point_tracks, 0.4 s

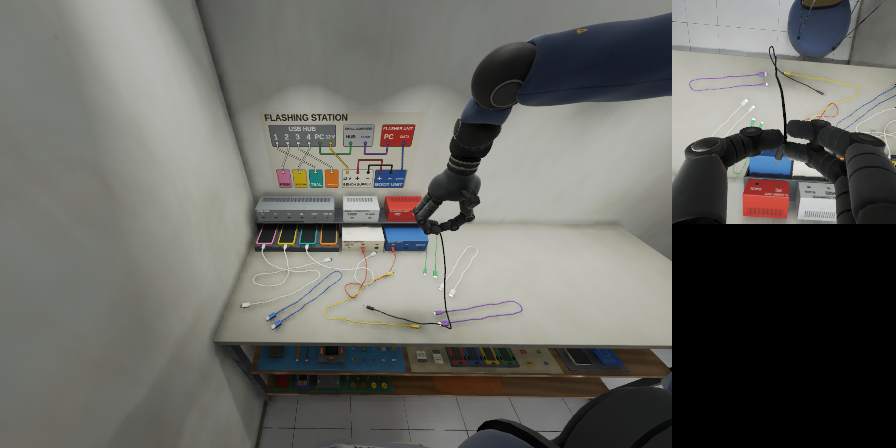R 274 16 604, 0 76 64, -100 1 0, 1, tips 0 -12 158, 15 12 157, -15 11 160. Base. Camera 759, 0 -76 -65
0: (451.3, 190.6, 0.527)
1: (440.5, 228.7, 0.604)
2: (432.8, 228.8, 0.604)
3: (0.000, -0.012, 0.158)
4: (0.015, 0.012, 0.157)
5: (-0.015, 0.011, 0.160)
base: (0.000, 0.000, 0.000)

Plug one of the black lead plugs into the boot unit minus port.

0: (437.4, 215.4, 0.626)
1: (429.7, 245.4, 0.703)
2: (423.3, 245.5, 0.703)
3: (0.000, -0.005, 0.153)
4: (0.015, 0.011, 0.157)
5: (-0.015, 0.001, 0.155)
